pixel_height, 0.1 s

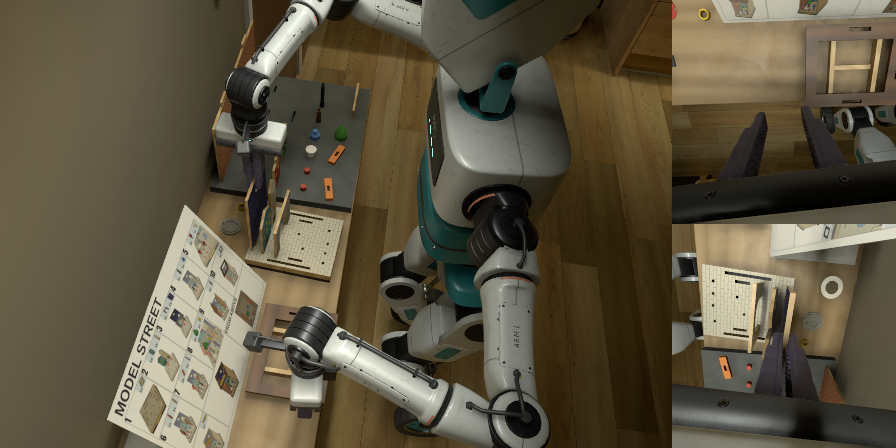R -110 1010 812, 0 100 0, -98 0 20, 5. L 10 1049 365, 0 100 0, 3 0 100, 45. Base. Camera 1207, 5 82 57, 100 -6 0

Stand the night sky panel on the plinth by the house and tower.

R254181192500500500495 L305396158 B500500500
